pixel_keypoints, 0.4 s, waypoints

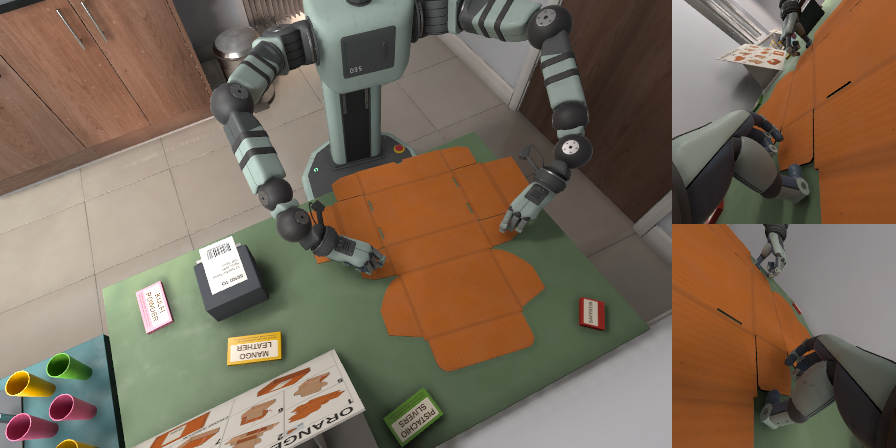R 69 93 891, 35 56 75, 89 4 -45, 24, tips 12 14 91, 14 63 91, 5 37 62, -8 34 56. L 391 6 911, -12 68 72, 71 -45 54, 23, tips 14 -14 90, 14 -63 91, 5 -37 63, -8 -34 56. Base. Camera 821, -9 -51 -86

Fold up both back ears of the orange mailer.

R521512485532556483544557490t505505499i500500500m500500500r500499500 L698440486675495483669504490t502497500i500500501m501500500r500500500 B500500500
